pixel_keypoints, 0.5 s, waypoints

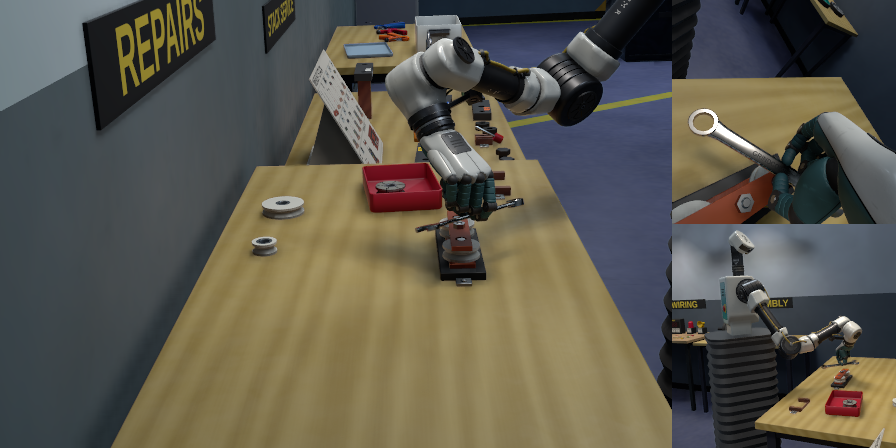R 197 -3 1367, 4 94 33, 56 25 -79, 3, tips 18 32 108, 19 56 107, 7 45 65, -10 42 57, -22 41 52. Base. Camera 534, -4 -94 -33

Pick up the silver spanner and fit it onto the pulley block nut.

R625355575620461571629465575t500505497i500497499m500500504r500499503l500499503 B500500500
